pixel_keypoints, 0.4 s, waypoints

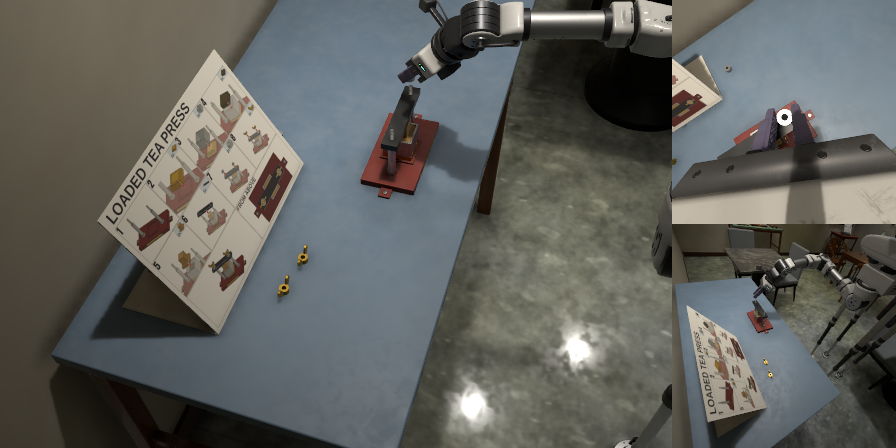R 142 -293 1452, -44 18 88, 65 -61 45, 21. Base. Camera 1127, -6 -62 -78

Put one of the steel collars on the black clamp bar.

R608242505570281508576273502
